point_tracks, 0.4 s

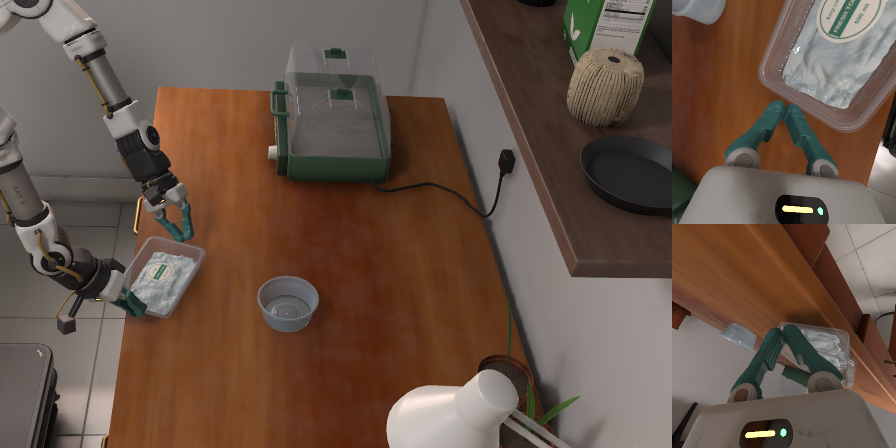R -343 145 1476, 56 54 63, -78 8 62, 0. L -288 20 1629, 40 89 19, -89 33 31, 0. Camera 1141, 9 -75 -65
0: (83.4, 272.5, 1.400)
1: (139.0, 307.3, 1.470)
2: (131.6, 307.5, 1.483)
10: (154.8, 176.4, 1.606)
11: (178.5, 235.4, 1.632)
12: (187.3, 231.9, 1.626)

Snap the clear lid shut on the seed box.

0: (77.2, 256.5, 1.363)
1: (137.4, 297.4, 1.420)
2: (119.2, 299.5, 1.448)
10: (155.5, 154.5, 1.583)
11: (175.8, 215.0, 1.624)
12: (195.8, 207.3, 1.608)
